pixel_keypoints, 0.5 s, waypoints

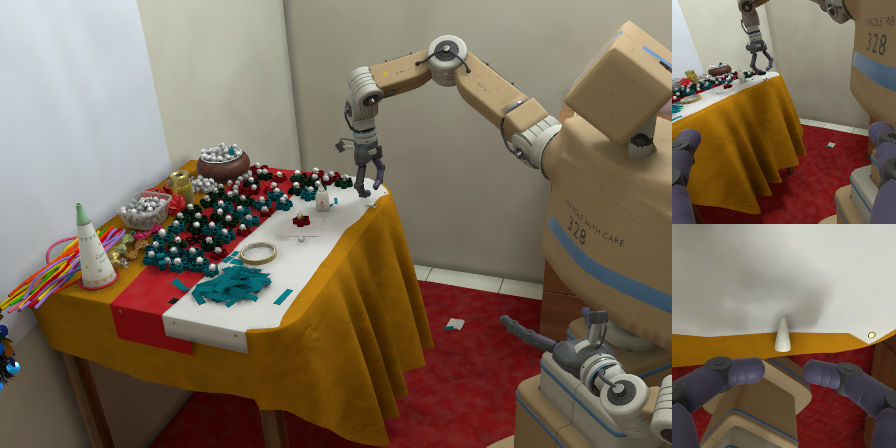R 93 -80 1835, 13 88 45, 52 -45 72, 26, tips 0 -21 130, 0 21 131. L 354 157 1184, -22 -40 89, 97 -6 22, 126, tips 0 75 146, 0 -74 147. Camera 869, -8 -87 -49

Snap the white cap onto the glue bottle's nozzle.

R532409510532477511540468508t500500501i500500500 L748699500748633500669644500
